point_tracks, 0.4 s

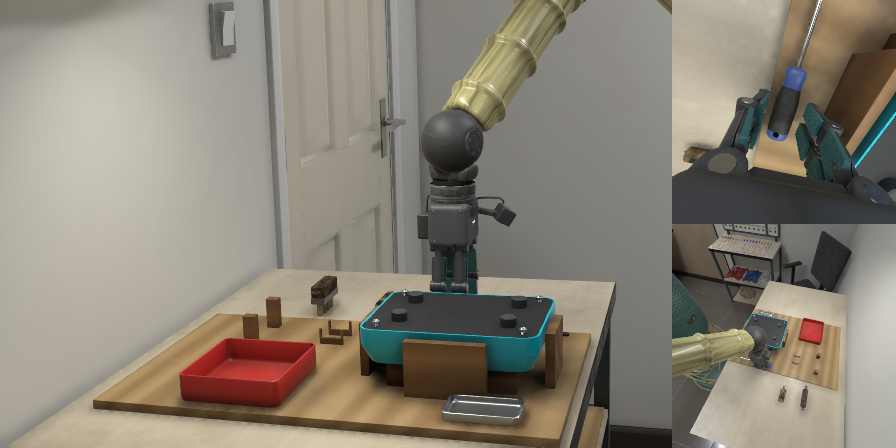R 170 111 1556, 4 98 20, -33 20 -92, 46. Base. Camera 1339, -4 -98 -20
0: (452.5, 218.6, 1.532)
1: (459.6, 295.1, 1.586)
2: (449.1, 307.6, 1.526)
base: (0.000, 0.000, 0.000)

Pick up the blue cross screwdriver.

0: (453.7, 233.7, 1.537)
1: (460.3, 309.5, 1.591)
2: (450.0, 322.4, 1.530)
